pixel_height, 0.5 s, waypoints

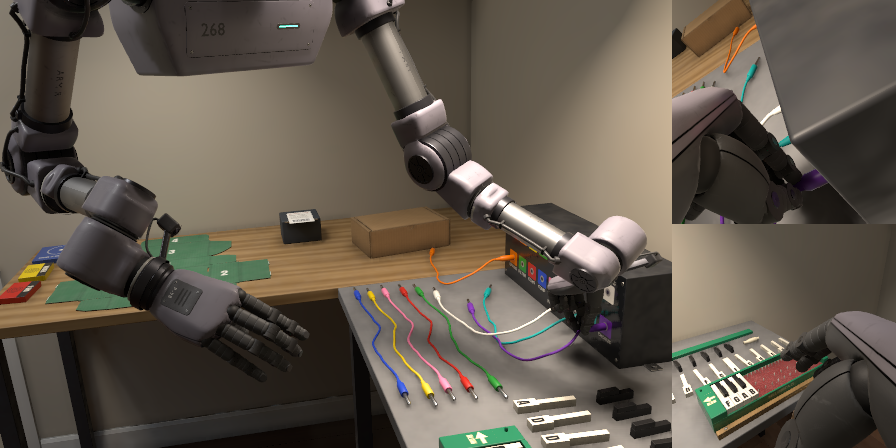R -107 344 676, 57 75 33, 68 -21 -71, 96, tips 15 -12 123, 26 105 124, 5 106 125, -16 106 122, -40 102 103. L 419 526 1006, 7 100 3, 26 0 -97, 0, tips 14 -37 124, 21 -52 126, 5 -48 124, -12 -43 56, -28 -40 51. Base. Camera 596, -2 29 96, 100 6 0

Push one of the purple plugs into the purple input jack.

R267334252500500500500t500500500i500500500m500500500r500500500 L589322072500500499500t507458475i498527486m500519487r500501500l500501500 B500500500
